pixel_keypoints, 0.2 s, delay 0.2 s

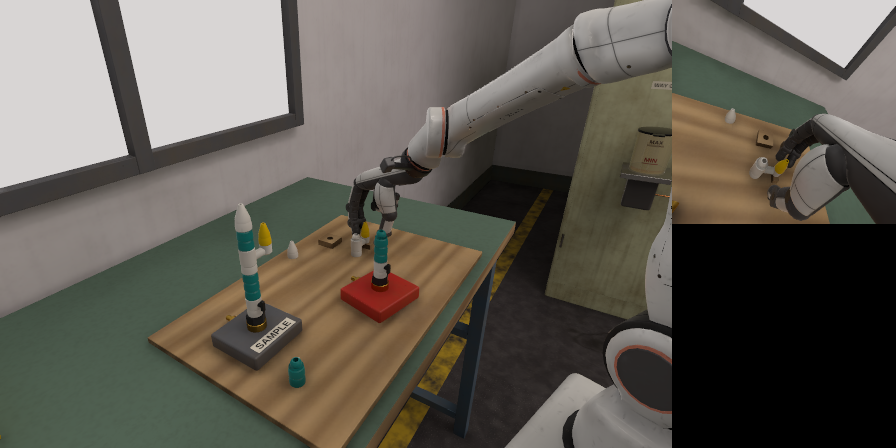R 75 20 918, -10 90 42, -57 -39 72, 43, tips 21 34 176, 33 99 178, 9 99 178, -14 58 92, -31 55 83. Camera 1290, -2 -90 -43

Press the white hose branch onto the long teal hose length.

R534438494540523492521505498t500500500i500500500m500500500r500500501l501500501
